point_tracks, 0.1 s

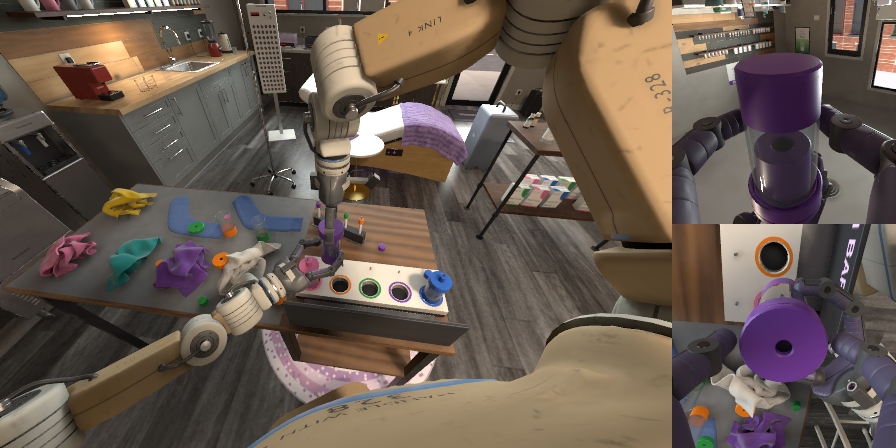R -10 6 500, -2 72 69, -7 69 -72, 65, tips 0 -41 146, 0 41 147. L -14 57 551, 74 -48 48, -68 -53 51, 42, tips 0 28 145, 0 -31 145. Base. Head -22 46. Camera 1514, 1 -70 -71
0: (331.3, 180.1, 0.417)
1: (332.2, 213.3, 0.531)
2: (328.8, 240.1, 0.470)
3: (0.000, -0.041, 0.146)
4: (0.000, 0.041, 0.147)
10: (288.3, 274.9, 0.493)
11: (321.0, 239.0, 0.566)
12: (337.7, 253.7, 0.535)
13: (0.000, 0.028, 0.145)
14: (0.000, -0.031, 0.145)
base: (0.000, 0.000, 0.000)
head: (-0.385, 0.801)

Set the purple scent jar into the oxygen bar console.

0: (331.2, 180.3, 0.417)
1: (330.5, 214.6, 0.527)
2: (330.9, 238.5, 0.473)
3: (0.000, -0.036, 0.146)
4: (0.000, 0.036, 0.147)
10: (288.2, 275.0, 0.492)
11: (322.8, 240.8, 0.562)
12: (335.5, 251.9, 0.538)
13: (0.000, -0.001, 0.134)
14: (0.000, 0.011, 0.126)
